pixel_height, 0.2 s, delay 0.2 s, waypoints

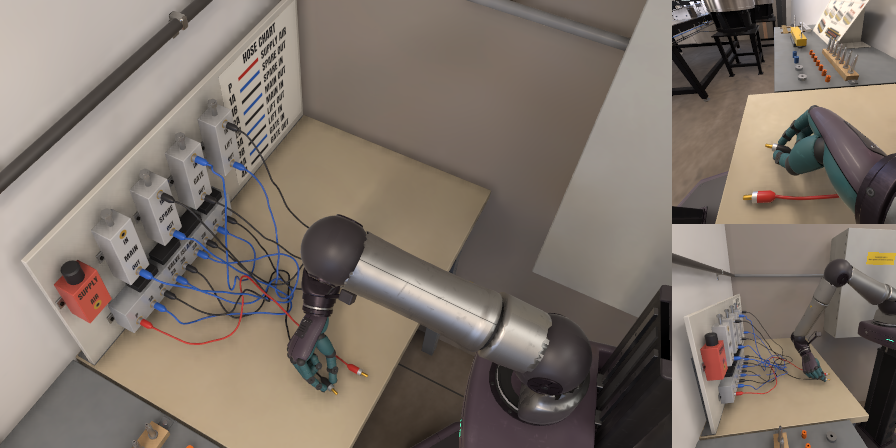R -21 1248 541, 40 78 -48, -77 0 -64, 2, tips 16 34 124, 16 58 125, 7 44 64, -10 42 57, -21 41 52. Base. Camera 1280, 0 80 59, 100 0 0

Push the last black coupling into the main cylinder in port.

R352365035500485500498t501507498i501494498m500499501r500500501l501500501 B500500500
